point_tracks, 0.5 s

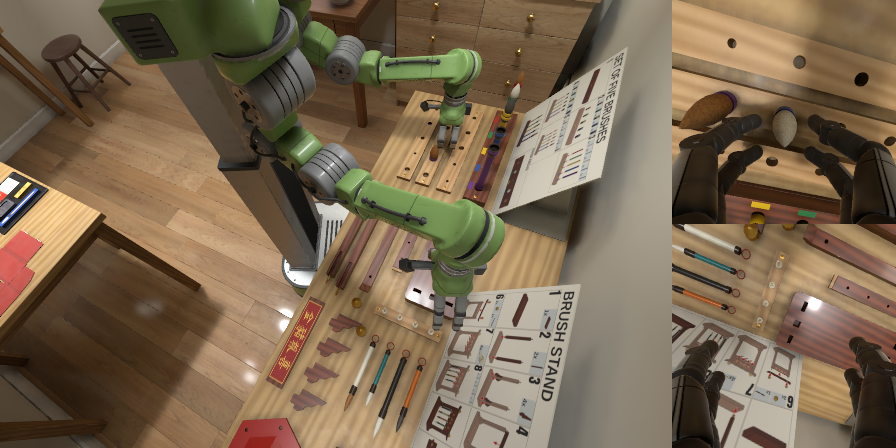R 219 132 683, 15 47 87, 7 -88 47, 126, tips 18 -74 147, 18 74 147, -18 74 147, -18 -74 147. L 350 -272 1055, 15 47 87, 24 -87 43, 45, tips 19 30 146, 18 -30 147, -18 -30 147, -18 30 146. Base. Camera 866, -15 -47 -87
0: (451.5, 266.4, 0.579)
1: (445.5, 324.3, 0.649)
2: (439.5, 254.5, 0.717)
3: (0.018, -0.074, 0.147)
4: (0.018, 0.074, 0.147)
5: (-0.018, 0.074, 0.147)
6: (-0.018, -0.074, 0.147)
10: (452.0, 107.0, 0.951)
11: (447.2, 128.9, 1.069)
12: (445.2, 144.4, 1.041)
13: (0.019, 0.030, 0.146)
14: (0.018, -0.030, 0.147)
15: (-0.018, -0.030, 0.147)
16: (-0.018, 0.030, 0.146)
base: (0.000, 0.000, 0.000)

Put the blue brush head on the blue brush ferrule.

0: (451.7, 266.5, 0.579)
1: (445.6, 324.3, 0.649)
2: (439.6, 254.5, 0.717)
10: (452.6, 107.2, 0.951)
11: (447.4, 132.5, 1.062)
12: (446.3, 141.0, 1.047)
13: (0.018, 0.014, 0.146)
14: (0.018, -0.014, 0.147)
15: (-0.018, -0.013, 0.147)
16: (-0.018, 0.014, 0.147)
